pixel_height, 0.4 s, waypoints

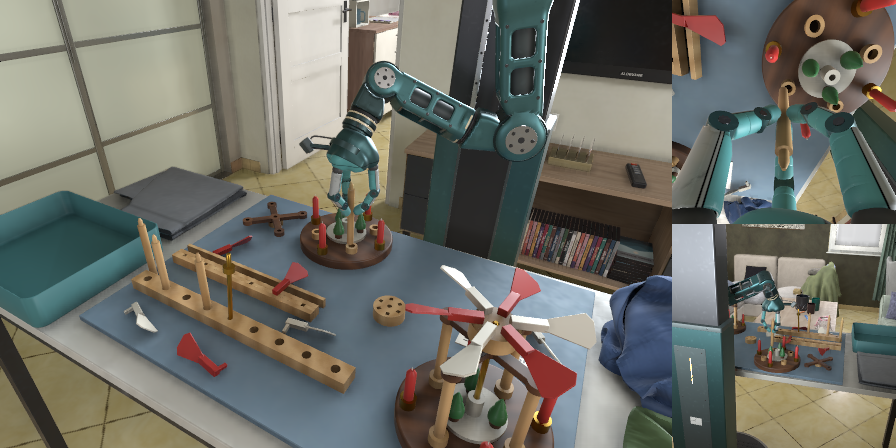R 33 424 769, -1 100 -2, 71 2 70, 8, tips 0 -13 151, 10 6 152, -10 6 151. Base. Camera 566, 0 52 86, 100 -1 0

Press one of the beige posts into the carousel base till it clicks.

R352206140502502500492t500515492i480489486m520488486 B500500500
